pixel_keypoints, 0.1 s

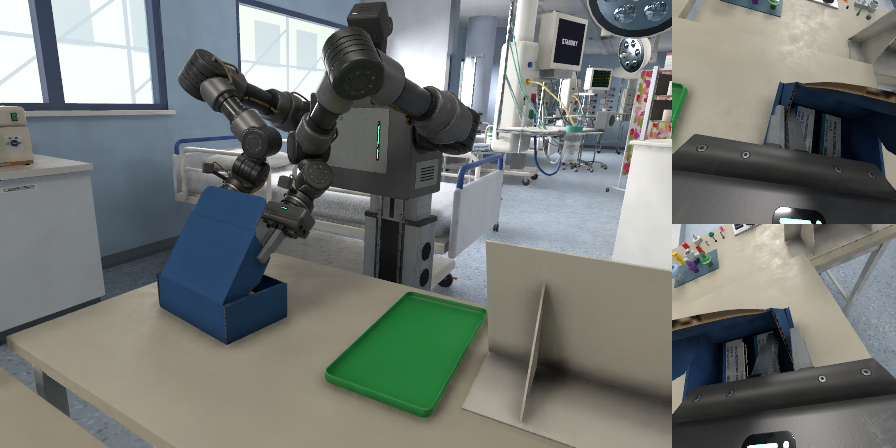R -321 23 1039, -52 76 -39, -74 -16 65, 19. L -151 64 905, -49 77 -40, -79 -20 58, 2. Base. Camera 459, 2 -96 -27

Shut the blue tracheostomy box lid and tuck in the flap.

R395447497369507502361503502 L456478500422544498428547502 B500500500
